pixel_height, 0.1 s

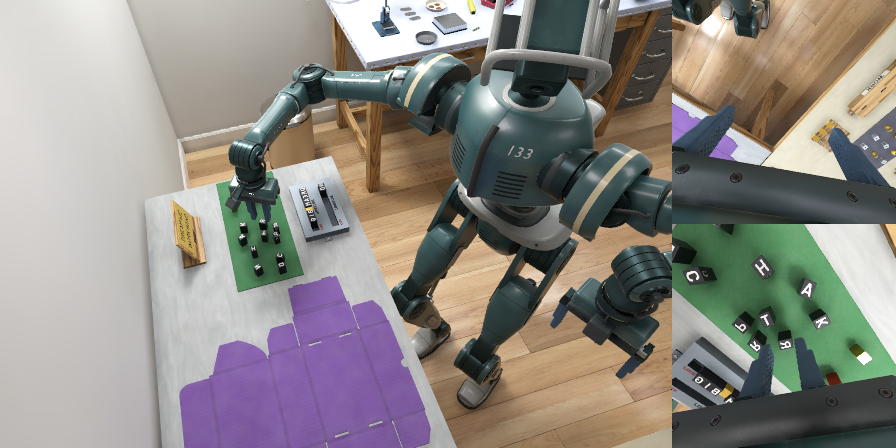R -231 973 843, 1 100 0, -98 0 20, 26. L 386 790 383, 0 100 0, 66 0 -75, 110. Base. Camera 1031, -3 77 64, 100 4 0

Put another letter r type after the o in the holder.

R259215055500501501500 L588344240 B500500500
